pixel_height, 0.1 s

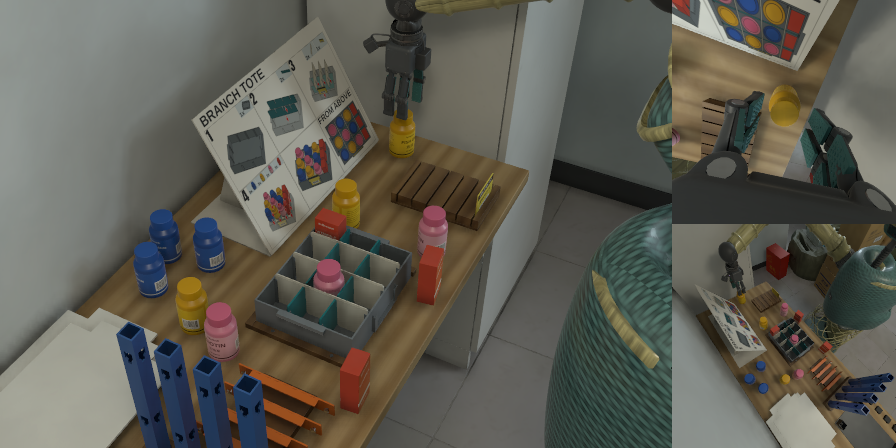R 129 1056 1542, 0 100 -1, 48 1 88, 61. Base. Camera 1187, -1 67 74, 100 1 0

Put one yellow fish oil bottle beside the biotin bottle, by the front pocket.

R402107114
